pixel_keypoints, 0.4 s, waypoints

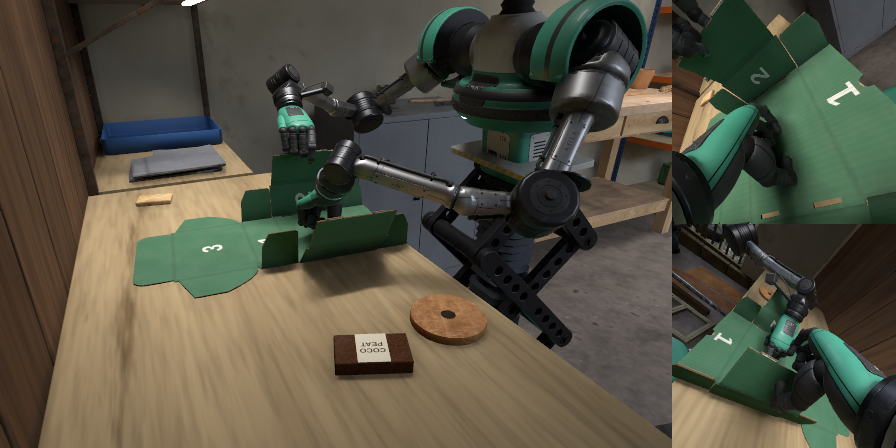R -65 -131 983, 8 97 21, 28 18 -94, 27, tips 16 18 106, 16 76 108, 6 44 74, -10 40 66, -21 39 60. L -21 32 932, 0 92 40, 45 35 -82, 25, tips 15 -19 106, 17 -73 106, 6 -44 73, -10 -40 65, -21 -40 58. Base. Camera 1241, -1 -92 -40

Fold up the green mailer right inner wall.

R472338450474422459479425464t500500500i500501501m500500500r500500499l501500499 L488449506495535504485521509t502501500i499498501m500500500r500500499l500500500 B500500500
